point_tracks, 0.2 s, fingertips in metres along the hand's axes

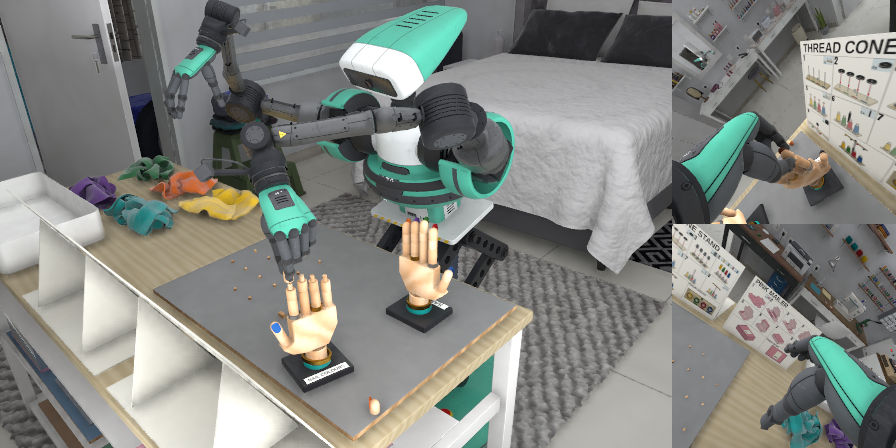R -316 -270 1325, 5 90 44, -72 34 -60, 96, tips 15 -12 123, 21 106 124, 4 106 125, -13 107 122, -28 104 102. L -82 77 946, 10 91 39, -43 -32 85, 4, tips 15 -34 125, 16 -60 125, 6 -45 63, -10 -43 56, -22 -42 51. Base. Camera 1512, -6 -90 -44
0: (190.4, 53.5, 1.272)
1: (220.0, 101.3, 1.360)
2: (176.7, 112.2, 1.290)
3 thumb: (0.015, -0.012, 0.123)
4 index: (0.021, 0.106, 0.124)
5 middle: (0.004, 0.106, 0.125)
6 ring: (-0.013, 0.107, 0.122)
7 little: (-0.028, 0.104, 0.102)
10: (275.4, 202.1, 0.899)
11: (282.9, 266.7, 0.956)
12: (288.0, 272.2, 0.936)
13 thumb: (0.015, -0.034, 0.125)
14 index: (0.016, -0.060, 0.125)
15 middle: (0.006, -0.045, 0.063)
16 ring: (-0.010, -0.043, 0.056)
17 little: (-0.022, -0.042, 0.051)
base: (0.000, 0.000, 0.000)

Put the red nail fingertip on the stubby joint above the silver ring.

10: (276.1, 204.9, 0.897)
11: (283.9, 268.9, 0.955)
12: (287.9, 273.9, 0.938)
13 thumb: (0.017, -0.047, 0.120)
14 index: (0.018, -0.047, 0.121)
16 ring: (-0.011, -0.042, 0.056)
17 little: (-0.021, -0.042, 0.051)
